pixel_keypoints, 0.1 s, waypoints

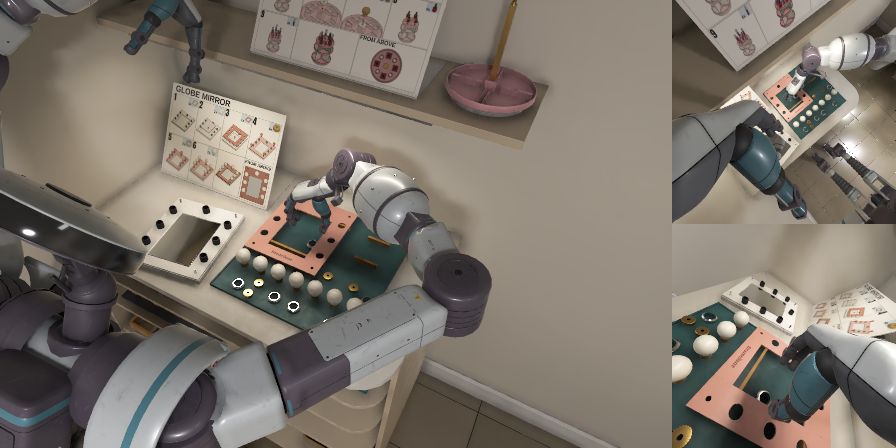R -77 -3 1318, -4 73 69, -91 -32 28, 66, tips 21 15 153, 34 101 154, 9 101 154. L -337 -321 923, -30 95 8, -53 -10 -84, 119, tips 21 14 152, 30 -130 154, 6 -130 154. Base. Camera 1017, 3 -71 -70

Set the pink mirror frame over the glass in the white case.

R487448501501505500472490501t500500500i500500500m500500500 L346166500299233499357274500 B500500500
